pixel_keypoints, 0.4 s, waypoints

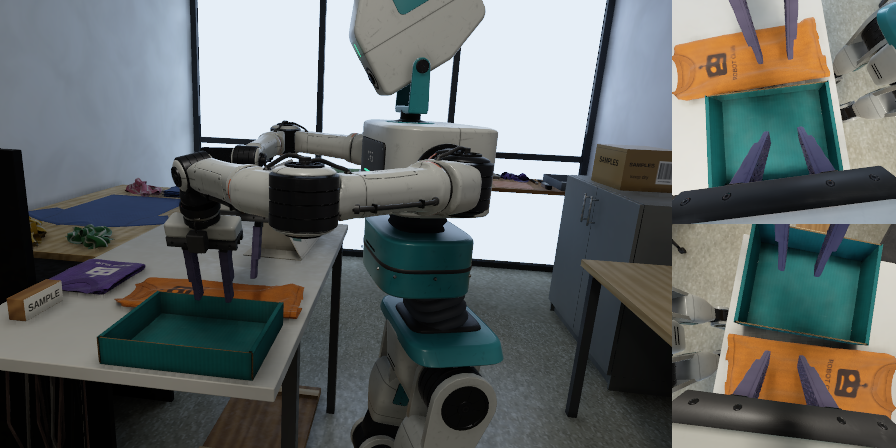R -219 110 1113, -6 100 4, -99 -7 9, 50. L -239 135 948, 0 87 50, 99 6 -9, 50. Base. Camera 480, 4 -97 -24

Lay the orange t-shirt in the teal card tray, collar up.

R393483618403554611377551610 L364512651386581643356579641 B500500500
